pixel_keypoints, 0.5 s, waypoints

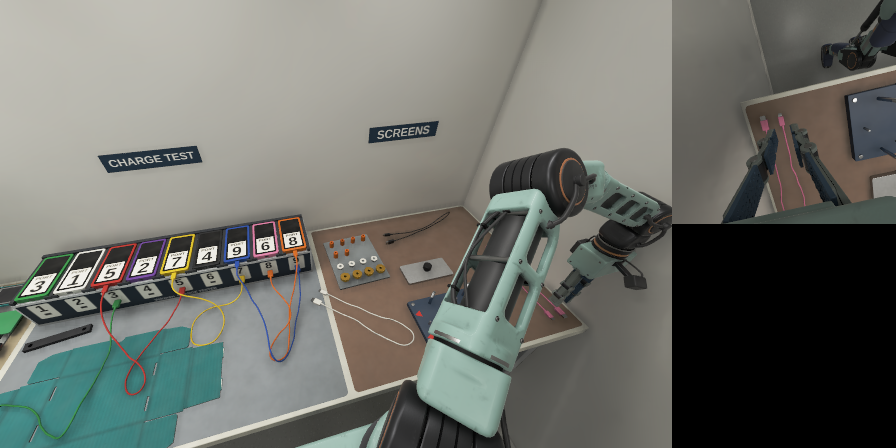R 602 192 710, -1 76 65, -96 18 -22, 24. Base. Camera 698, 0 -76 -65

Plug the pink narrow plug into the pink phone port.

R754568510733608510720613510 B500500500
